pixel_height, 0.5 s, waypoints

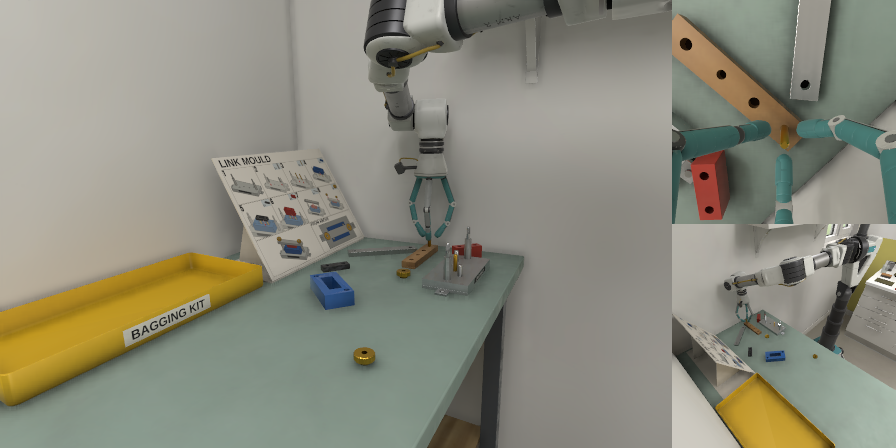R 229 259 998, -1 100 0, 34 0 94, 27, tips 0 -20 200, 17 10 200, -17 10 199. Base. Camera 309, -1 22 98, 100 4 0

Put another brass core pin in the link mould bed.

R429232050499501499482t500509500i493495500m506496500
